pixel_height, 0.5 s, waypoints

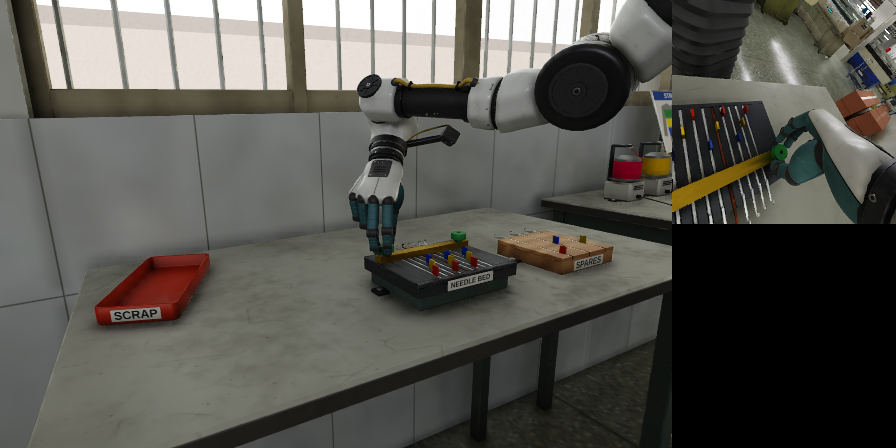R 75 191 650, -1 100 0, -37 0 -93, 27, tips 16 25 124, 24 68 125, 6 67 125, -10 42 56, -22 41 51. Base. Camera 267, -1 23 97, 100 4 0

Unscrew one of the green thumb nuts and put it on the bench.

R385243074501515499504t500497500i499501500m500503500r500498508l501498508 B500500500
